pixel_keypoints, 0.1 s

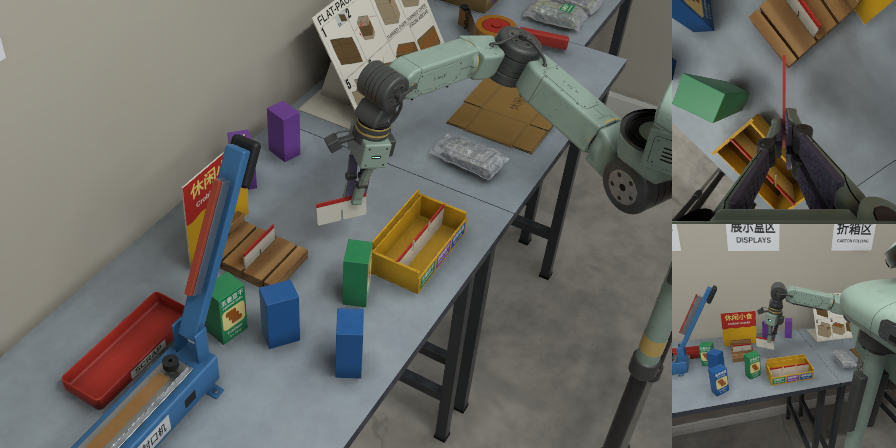R 39 -56 1754, -18 76 63, -30 -65 70, 2. Base. Camera 2098, 1 -74 -68

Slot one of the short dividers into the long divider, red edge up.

R559377500547453504546446502 B500500500
